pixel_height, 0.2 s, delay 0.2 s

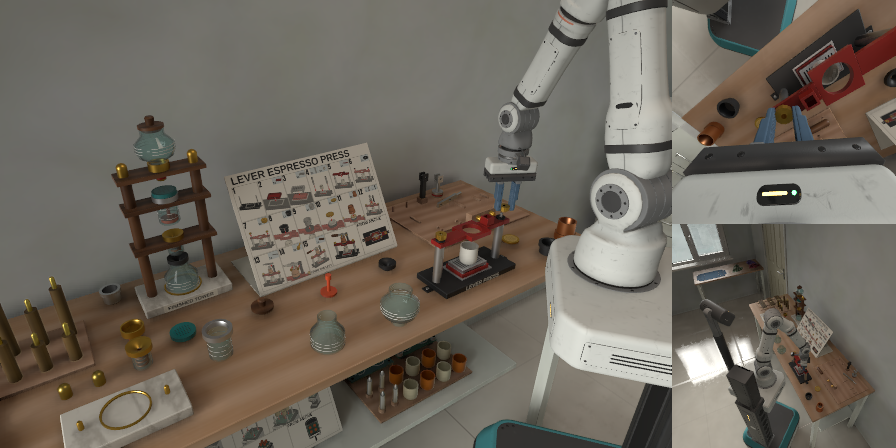R 407 547 1100, 0 100 0, -100 0 -3, 23. Base. Camera 717, -1 47 88, 100 2 0

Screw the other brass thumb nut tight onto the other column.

R502204161500500500493
